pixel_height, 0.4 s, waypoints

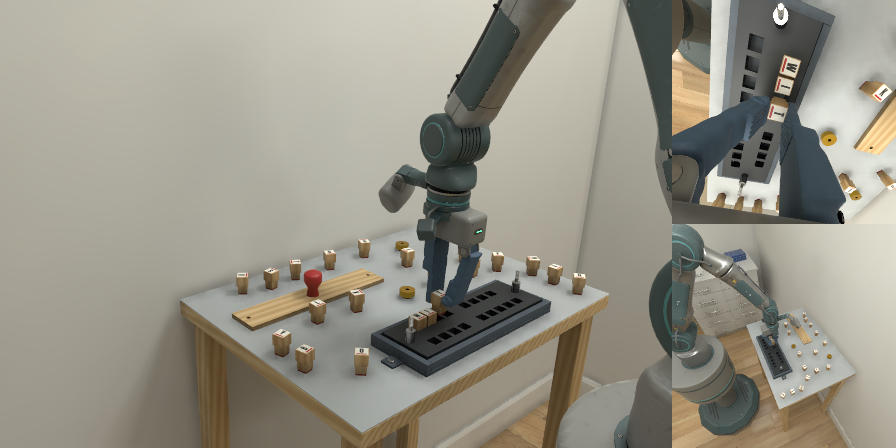R 168 435 900, -2 100 2, -66 -3 75, 19. Camera 494, 1 34 94, 100 -2 0

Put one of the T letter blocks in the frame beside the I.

R436297054500500500481
